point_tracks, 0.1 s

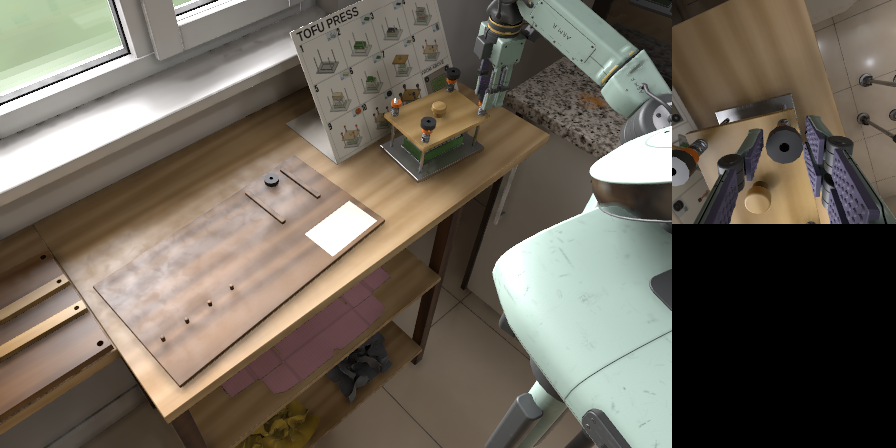R 321 -278 1168, 0 65 76, 34 72 -61, 38. Base. Camera 864, 1 -65 -76
0: (499.1, 41.5, 1.077)
1: (479.3, 84.7, 1.186)
2: (493.3, 100.3, 1.150)
base: (0.000, 0.000, 0.000)

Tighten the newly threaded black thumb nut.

0: (499.0, 41.9, 1.077)
1: (474.6, 86.8, 1.182)
2: (497.6, 98.5, 1.156)
